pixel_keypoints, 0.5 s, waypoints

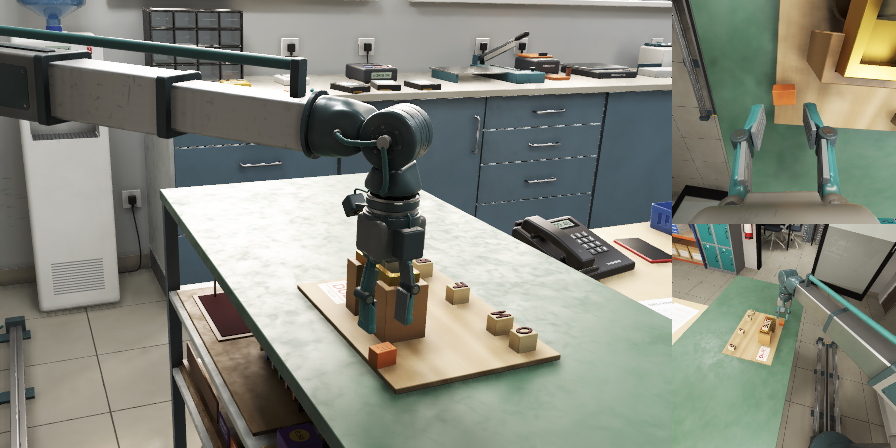R 62 115 907, -3 95 32, 86 -13 49, 42. Base. Camera 469, 3 -95 -31

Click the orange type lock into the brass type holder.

R552545514527684513566669513
